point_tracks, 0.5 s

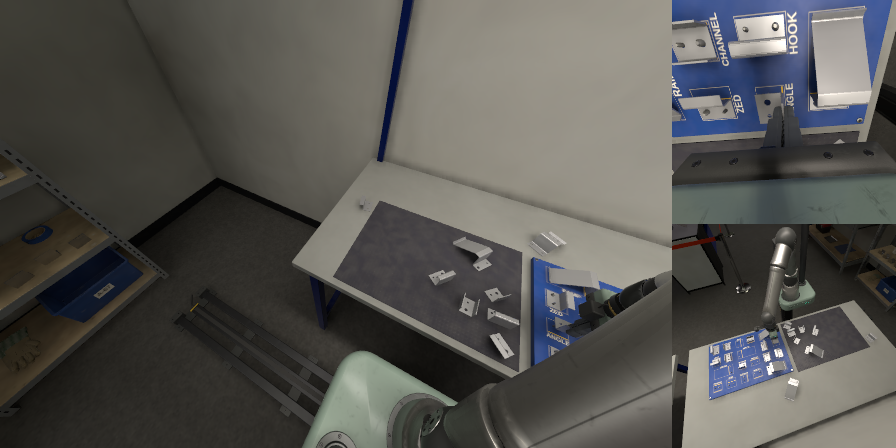R 589 263 554, 0 64 77, -48 67 -56, 1. Base. Camera 660, 0 -64 -77
0: (620.9, 313.6, 0.462)
1: (572.7, 325.7, 0.560)
2: (573.6, 333.6, 0.548)
base: (0.000, 0.000, 0.000)

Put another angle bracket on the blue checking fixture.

0: (616.1, 314.4, 0.469)
1: (569.6, 326.2, 0.567)
2: (570.4, 333.8, 0.556)
